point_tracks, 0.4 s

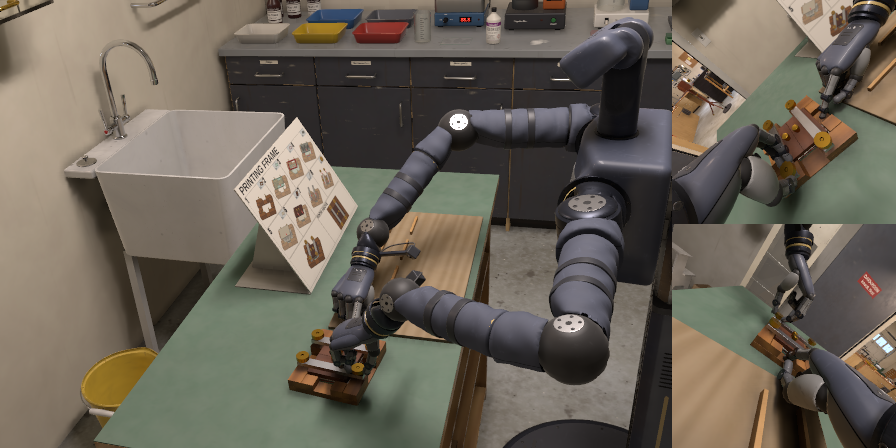R 45 229 1551, -5 98 19, -39 16 -91, 0, tips 33 78 94, 28 110 121, 5 40 64, -10 37 59, -22 38 54. L 41 268 1364, 8 86 50, 87 18 -46, 17, tips 15 -30 124, 24 -62 125, 6 -62 126, -10 -40 65, -21 -39 59. Base. Camera 966, -8 -86 -50
0: (359.3, 275.8, 1.528)
1: (357.8, 328.6, 1.560)
2: (354.3, 331.3, 1.542)
3: (0.033, 0.078, 0.094)
4: (0.028, 0.110, 0.121)
5: (0.005, 0.040, 0.064)
6: (-0.010, 0.037, 0.059)
7: (-0.022, 0.038, 0.054)
10: (352.7, 314.2, 1.305)
11: (365.8, 368.0, 1.356)
12: (348.3, 362.6, 1.373)
13: (0.015, -0.030, 0.124)
14: (0.024, -0.062, 0.125)
15: (0.006, -0.062, 0.126)
16: (-0.010, -0.040, 0.065)
17: (-0.021, -0.039, 0.059)
base: (0.000, 0.000, 0.000)

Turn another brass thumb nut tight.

0: (359.2, 282.1, 1.531)
1: (358.4, 333.3, 1.569)
2: (355.0, 336.6, 1.551)
4: (0.025, 0.083, 0.127)
6: (-0.010, 0.037, 0.058)
7: (-0.021, 0.038, 0.054)
10: (351.0, 315.8, 1.305)
11: (359.2, 369.3, 1.358)
12: (352.3, 364.3, 1.372)
13: (0.018, -0.062, 0.111)
14: (0.021, -0.047, 0.120)
15: (0.005, -0.045, 0.117)
16: (-0.010, -0.040, 0.060)
17: (-0.020, -0.039, 0.054)
